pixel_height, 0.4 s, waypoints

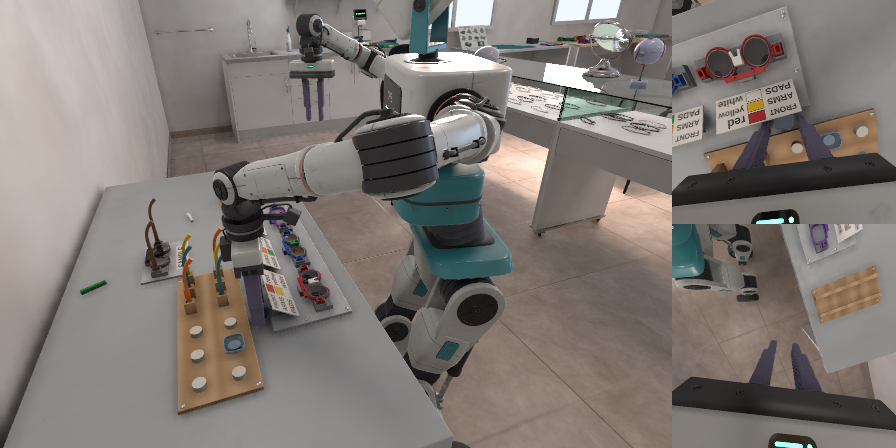R -76 314 1282, 0 100 0, -99 0 17, 28. L -167 509 599, 0 100 -1, 20 -1 -98, 51. Base. Camera 534, -2 48 88, 100 3 0

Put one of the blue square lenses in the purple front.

R314115220500500500500 L257312013500501500497 B500500500
